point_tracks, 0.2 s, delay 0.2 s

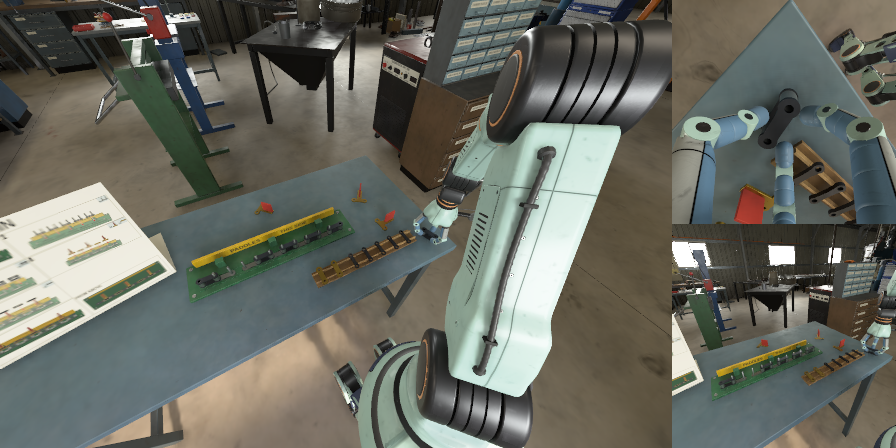R 314 31 754, 0 62 79, -70 56 -44, 34, tips 0 -24 147, 22 12 146, -22 13 146. Base. Head -28 52. Camera 643, 0 -62 -79
0: (441.5, 208.6, 0.660)
1: (432.4, 227.7, 0.766)
2: (424.0, 237.1, 0.742)
3: (0.000, -0.024, 0.147)
4: (0.022, 0.012, 0.146)
5: (-0.022, 0.013, 0.146)
base: (0.000, 0.000, 0.000)
head: (-0.489, 0.907)

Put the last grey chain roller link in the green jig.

0: (440.5, 210.5, 0.666)
1: (430.5, 230.3, 0.770)
2: (424.4, 237.2, 0.752)
3: (0.000, -0.015, 0.147)
4: (0.016, 0.009, 0.146)
5: (-0.017, 0.011, 0.146)
